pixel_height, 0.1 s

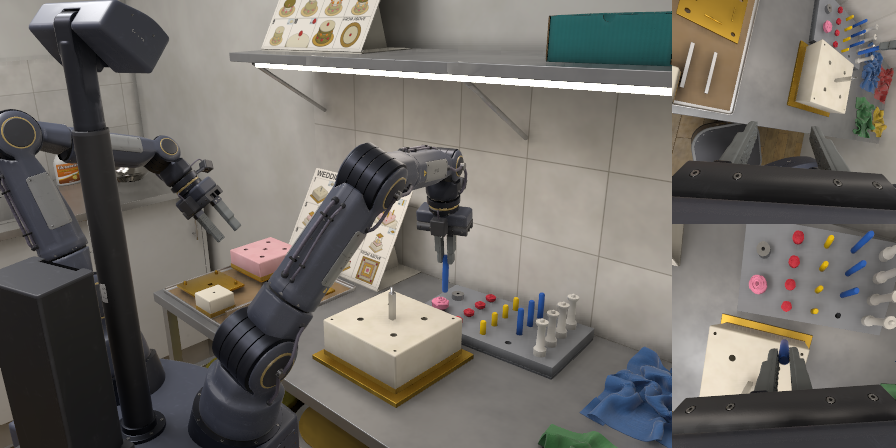R 227 519 1242, 9 98 15, 87 0 -48, 12. L -267 463 1306, 60 79 -9, 65 -55 -53, 64. Base. Camera 749, -1 33 94, 100 3 0

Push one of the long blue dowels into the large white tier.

R423250247500500501488 L226229285 B500500500
